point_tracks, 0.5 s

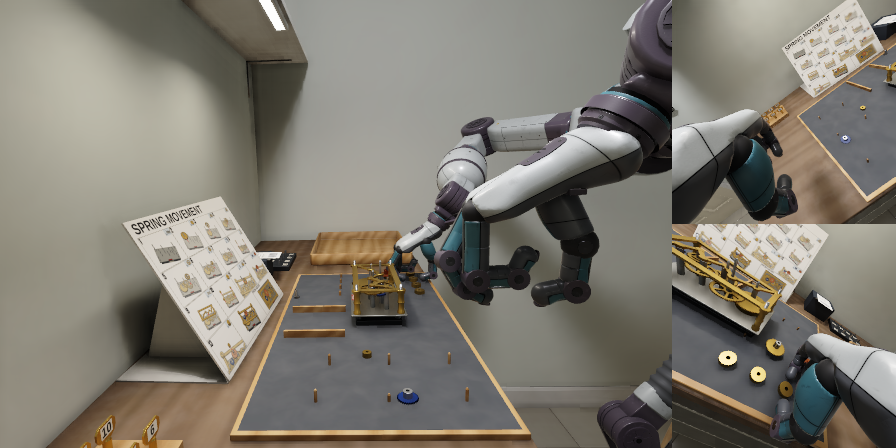R 213 159 1135, 3 99 16, -100 1 10, 20, tips 24 30 133, 25 86 135, 9 54 93. L 170 79 392, 3 99 16, 99 -1 -12, 19, tips 24 -31 133, 25 -86 135, 8 -54 93. Base. Camera 357, -3 -99 -16
0: (411.7, 238.0, 1.116)
1: (419.1, 280.3, 1.133)
2: (404.4, 280.3, 1.137)
3: (0.024, 0.030, 0.133)
4: (0.025, 0.086, 0.135)
5: (0.009, 0.054, 0.093)
10: (517.2, 179.9, 0.373)
11: (533.2, 305.7, 0.390)
12: (491.2, 305.2, 0.394)
13: (0.024, -0.031, 0.133)
14: (0.025, -0.086, 0.135)
15: (0.008, -0.054, 0.093)
base: (0.000, 0.000, 0.000)

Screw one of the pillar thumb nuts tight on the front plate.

0: (411.6, 238.3, 1.116)
1: (417.4, 280.6, 1.134)
2: (406.1, 280.7, 1.137)
3: (0.024, 0.035, 0.133)
4: (0.026, 0.079, 0.135)
5: (0.008, 0.054, 0.093)
10: (517.2, 179.9, 0.373)
11: (533.4, 305.8, 0.390)
12: (491.2, 305.3, 0.394)
14: (0.026, -0.086, 0.135)
